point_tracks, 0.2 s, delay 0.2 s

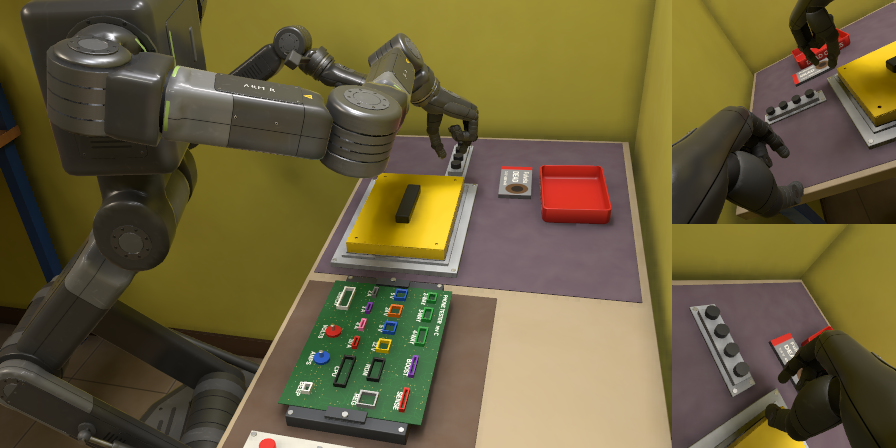R 217 -138 1259, 12 84 53, 95 -25 19, 15, tips 15 25 124, 16 67 125, 6 44 74, -10 40 66, -21 39 60. L 60 -202 1395, 26 92 30, -95 18 27, 17, tips 15 -24 124, 15 -69 126, 6 -43 74, -10 -40 66, -21 -39 59. Base. Camera 636, -10 -84 -53
0: (450.4, 86.8, 1.196)
1: (443.6, 150.4, 1.256)
2: (460.9, 146.0, 1.262)
3: (0.015, 0.025, 0.124)
4: (0.016, 0.067, 0.125)
5: (0.006, 0.044, 0.074)
6: (-0.010, 0.040, 0.066)
7: (-0.021, 0.039, 0.060)
10: (349.2, 66.8, 1.359)
11: (355.4, 126.5, 1.400)
12: (372.8, 122.6, 1.390)
13: (0.015, -0.024, 0.124)
14: (0.015, -0.069, 0.126)
15: (0.006, -0.043, 0.074)
16: (-0.010, -0.040, 0.066)
17: (-0.021, -0.039, 0.059)
base: (0.000, 0.000, 0.000)

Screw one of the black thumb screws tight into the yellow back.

0: (454.1, 80.8, 1.259)
1: (448.1, 141.9, 1.318)
2: (463.7, 136.6, 1.329)
3: (0.014, 0.025, 0.125)
4: (0.015, 0.068, 0.126)
6: (-0.010, 0.040, 0.067)
7: (-0.022, 0.039, 0.060)
10: (349.1, 66.8, 1.359)
11: (355.7, 126.5, 1.400)
12: (372.5, 122.6, 1.390)
13: (0.015, -0.025, 0.124)
14: (0.015, -0.069, 0.125)
15: (0.006, -0.043, 0.075)
17: (-0.021, -0.040, 0.059)
